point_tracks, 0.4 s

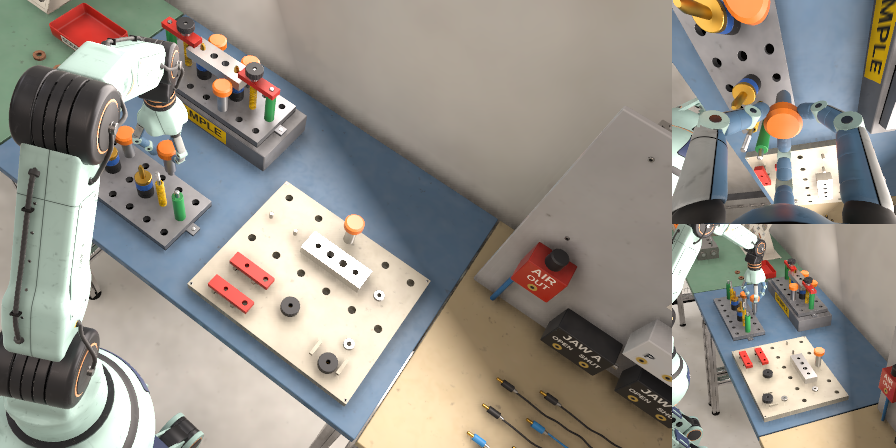R -355 -159 1228, -15 50 85, 97 -11 24, 37, tips 0 -27 146, 22 13 146, -23 14 146. Base. Camera 1149, 16 -49 -86
0: (160.7, 109.6, 1.126)
1: (152.7, 148.8, 1.221)
2: (180.6, 146.6, 1.234)
3: (0.000, -0.027, 0.146)
4: (0.022, 0.013, 0.146)
5: (-0.023, 0.014, 0.146)
base: (0.000, 0.000, 0.000)

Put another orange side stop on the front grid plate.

0: (150.4, 112.9, 1.141)
1: (146.4, 150.4, 1.239)
2: (167.1, 149.4, 1.248)
3: (0.000, -0.008, 0.137)
4: (-0.002, -0.003, 0.132)
5: (0.002, 0.000, 0.132)
